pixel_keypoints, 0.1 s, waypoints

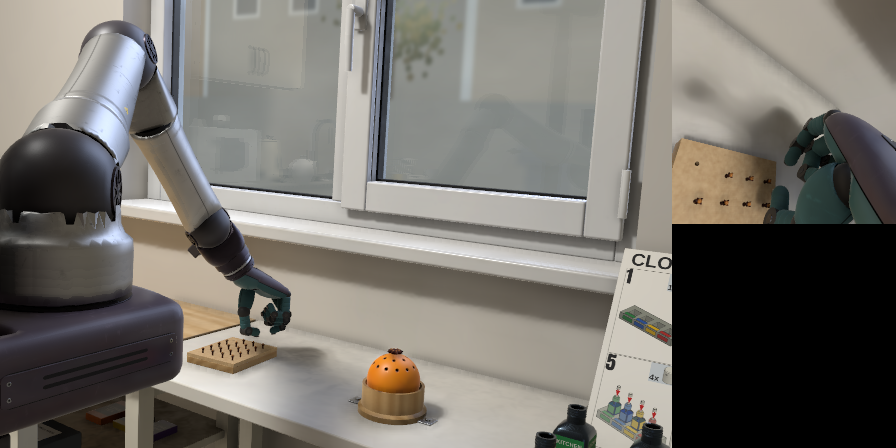R -128 207 1320, 5 100 -2, 80 -3 60, 11, tips 17 28 107, 17 66 108, 6 44 74, -10 40 66, -21 39 60. Base. Camera 410, 5 -99 -12

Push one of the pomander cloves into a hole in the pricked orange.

R426572500423672502434670499t501505500i501495500m500499499r500500500l500500499 B500499500
